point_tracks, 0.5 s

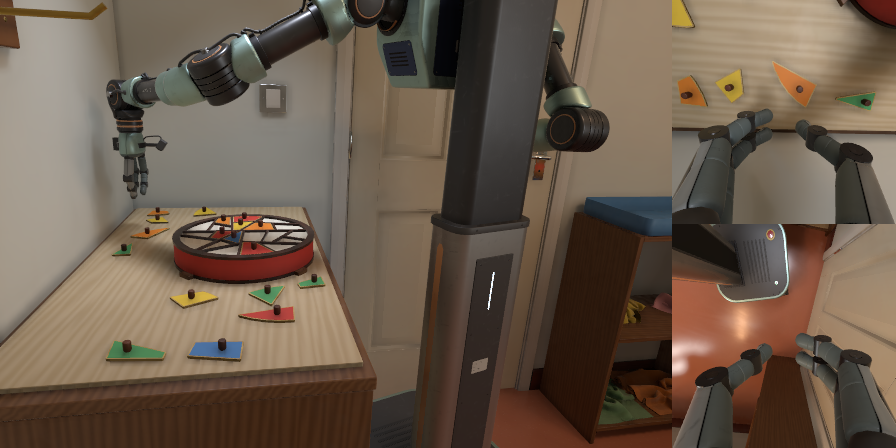R 404 -66 1330, -4 95 30, -37 -29 88, 25, tips 0 -22 146, 12 21 146, -12 21 146. L -511 -86 1125, -4 96 29, 14 29 -95, 25, tips 0 22 145, 12 -20 147, -12 -20 147. Base. Camera 382, 3 -96 -29
0: (474.1, 161.5, 1.294)
1: (473.7, 202.9, 1.310)
2: (464.0, 199.2, 1.350)
3: (0.000, -0.022, 0.146)
4: (0.012, 0.021, 0.146)
5: (-0.012, 0.021, 0.146)
10: (130.5, 141.9, 1.090)
11: (132.4, 191.2, 1.104)
12: (137.5, 187.4, 1.146)
13: (0.000, 0.022, 0.145)
14: (0.012, -0.020, 0.147)
15: (-0.012, -0.020, 0.147)
base: (0.000, 0.000, 0.000)

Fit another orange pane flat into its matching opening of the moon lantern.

0: (470.7, 161.4, 1.302)
1: (470.7, 202.6, 1.317)
2: (461.2, 199.1, 1.357)
4: (0.012, 0.021, 0.147)
5: (-0.012, 0.021, 0.147)
10: (129.6, 143.7, 1.101)
11: (131.6, 192.6, 1.114)
12: (136.7, 188.9, 1.156)
13: (0.000, 0.021, 0.145)
15: (-0.012, -0.020, 0.146)
base: (0.052, 0.029, -0.183)
